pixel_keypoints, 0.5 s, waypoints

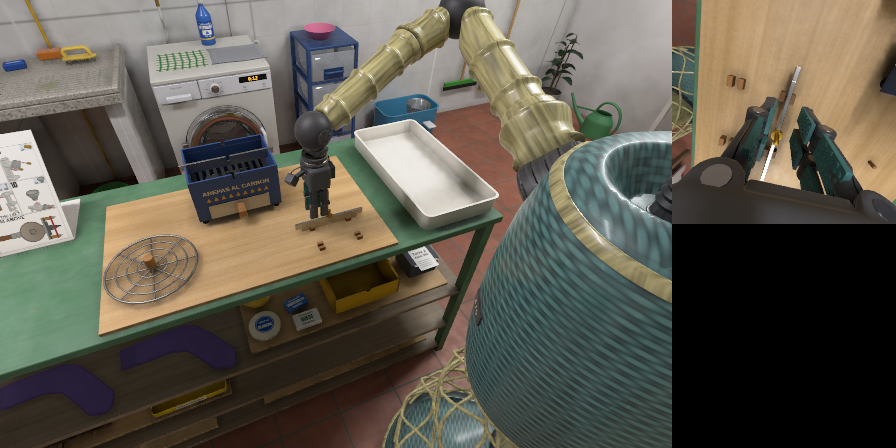R -53 -47 1001, -1 72 69, -38 -64 66, 28. Base. Camera 748, 1 -72 -69

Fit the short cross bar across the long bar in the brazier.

R479438530 B500500500
